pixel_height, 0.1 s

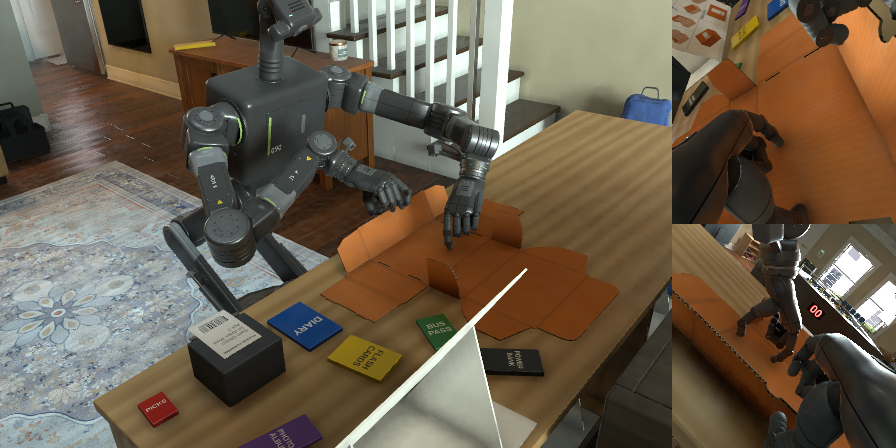R 91 662 1249, 34 92 -18, 84 -38 -39, 26, tips 16 18 107, 17 75 107, 6 43 74, -10 40 66, -22 39 60. L 233 714 1215, 2 100 0, 48 -1 88, 46, tips 14 -5 121, 16 -89 122, 6 -44 74, -10 -40 66, -22 -39 59. Base. Camera 728, -3 48 88, 100 6 0

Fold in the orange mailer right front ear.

R391212066502495500499t501500499i500500500m500500499r500500500l500500500 L455240001505501499485t500499500i502511501m499500500r500499499l500500500 B500500500
